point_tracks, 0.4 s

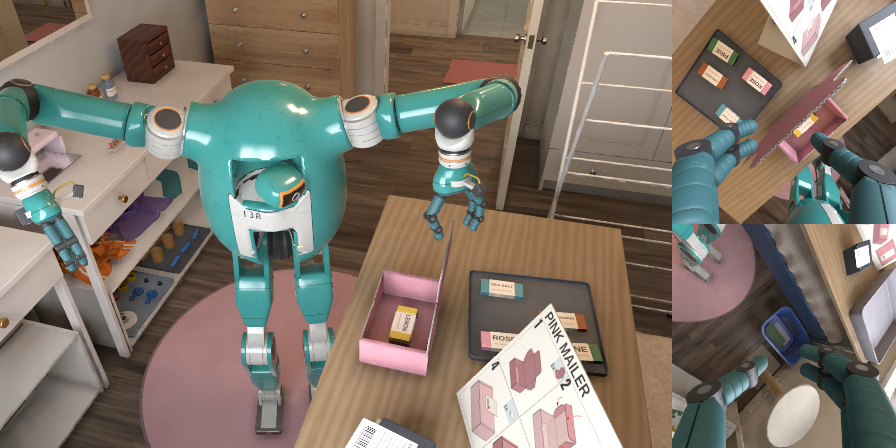R -514 71 1138, 39 88 28, 53 4 -85, 35, tips 0 -27 146, 12 25 147, -12 25 147. L 240 7 1171, 11 85 52, -90 31 -32, 58, tips 0 38 145, 12 -37 146, -12 -37 146. Base. Camera 1061, -2 -78 -62
0: (40.5, 204.9, 1.105)
1: (71.2, 257.9, 1.161)
2: (75.2, 260.4, 1.115)
3: (0.000, -0.027, 0.146)
4: (0.012, 0.025, 0.147)
5: (-0.012, 0.025, 0.147)
10: (453.8, 173.4, 1.108)
11: (437.6, 232.4, 1.158)
12: (469.8, 220.3, 1.183)
13: (0.000, 0.038, 0.145)
14: (0.012, -0.037, 0.146)
15: (-0.012, -0.037, 0.146)
base: (0.000, 0.000, 0.000)

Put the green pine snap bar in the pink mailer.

0: (40.7, 204.7, 1.105)
1: (71.3, 257.7, 1.161)
2: (75.3, 260.2, 1.115)
10: (503.4, 196.4, 1.106)
11: (491.5, 256.6, 1.151)
12: (513.2, 237.1, 1.192)
14: (0.012, -0.037, 0.147)
15: (-0.012, -0.038, 0.146)
